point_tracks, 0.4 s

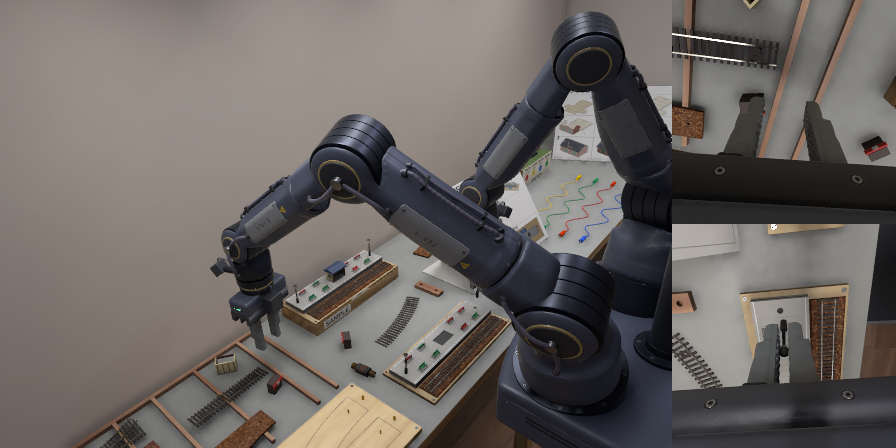R 310 130 1069, 10 88 46, 71 26 -65, 7. L -135 223 969, 10 88 46, 55 -43 71, 34. Base. Camera 720, -10 -88 -46
0: (478.8, 234.7, 1.014)
1: (471.5, 280.6, 1.078)
2: (482.6, 284.8, 1.060)
10: (256.2, 285.7, 0.915)
11: (275.6, 327.7, 0.989)
12: (257.8, 344.1, 0.950)
base: (0.000, 0.000, 0.000)

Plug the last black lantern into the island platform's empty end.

0: (478.7, 234.8, 1.014)
1: (471.4, 280.7, 1.078)
2: (482.5, 284.9, 1.060)
10: (222.1, 290.3, 0.936)
11: (237.6, 330.5, 1.014)
12: (230.9, 348.4, 0.966)
